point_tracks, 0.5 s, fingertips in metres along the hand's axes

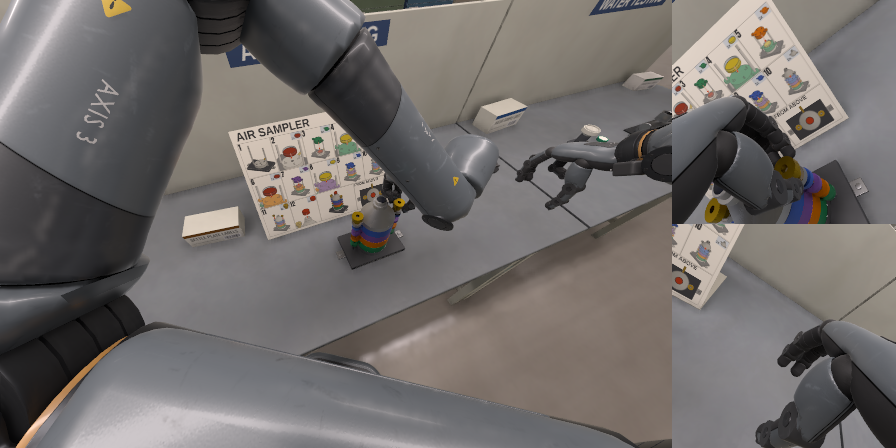R 434 -75 479, 0 58 82, -18 -80 57, 65, tips 17 6 123, 27 88 125, 6 88 125, -13 41 67. L 157 -54 545, 0 58 82, 46 72 -52, 22, tips 17 -27 123, 25 -64 125, 6 -65 125, -13 -40 67. Base. Camera 584, 0 -58 -81
0: (590.0, 138.1, 0.381)
1: (552.3, 202.8, 0.455)
2: (524.8, 174.2, 0.503)
3 thumb: (0.017, 0.006, 0.123)
4 index: (0.027, 0.088, 0.125)
5 middle: (0.006, 0.088, 0.125)
6 ring: (-0.013, 0.041, 0.067)
10: (413.1, 161.1, 0.448)
11: (404.6, 206.6, 0.535)
12: (394.3, 195.1, 0.556)
13 thumb: (0.017, -0.027, 0.123)
14 index: (0.025, -0.064, 0.125)
15 middle: (0.006, -0.065, 0.125)
16 ring: (-0.013, -0.040, 0.067)
base: (0.000, 0.000, 0.000)

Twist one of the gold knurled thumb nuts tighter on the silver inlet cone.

0: (590.3, 138.2, 0.381)
1: (552.6, 202.9, 0.455)
2: (525.0, 174.2, 0.503)
4 index: (0.028, 0.088, 0.125)
6 ring: (-0.013, 0.041, 0.066)
10: (414.0, 161.8, 0.447)
11: (402.0, 204.5, 0.539)
12: (397.5, 197.9, 0.551)
13 thumb: (0.019, -0.053, 0.115)
14 index: (0.024, -0.051, 0.120)
15 middle: (0.006, -0.051, 0.119)
16 ring: (-0.013, -0.040, 0.062)
